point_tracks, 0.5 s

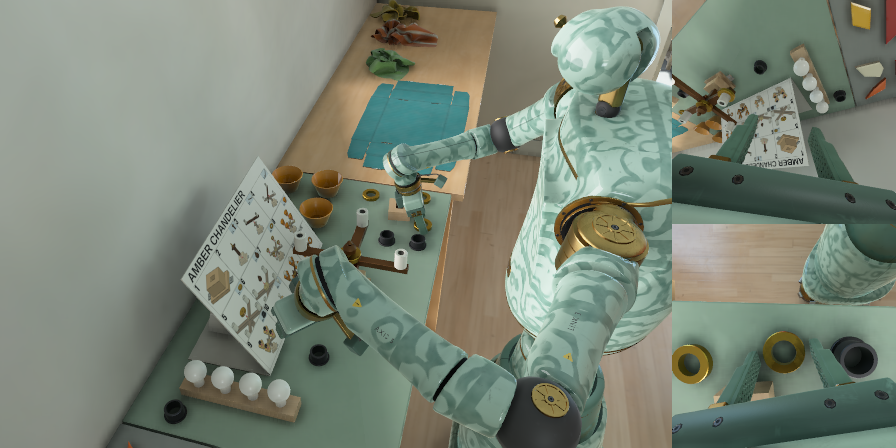R 234 -6 1569, 34 71 61, -2 66 -75, 61. L -55 156 926, -22 40 89, -85 36 -38, 62. Base. Camera 1047, -3 -76 -66
0: (409.4, 187.6, 1.496)
1: (419.5, 211.2, 1.600)
2: (422.3, 230.5, 1.539)
10: (315.3, 299.0, 0.819)
11: (278.2, 331.1, 0.910)
12: (323.1, 309.2, 0.941)
base: (0.000, 0.000, 0.000)

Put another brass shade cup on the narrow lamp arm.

0: (409.6, 187.8, 1.496)
1: (420.1, 214.1, 1.591)
2: (422.2, 227.8, 1.548)
10: (315.4, 299.0, 0.819)
11: (278.2, 331.1, 0.910)
12: (323.1, 309.2, 0.941)
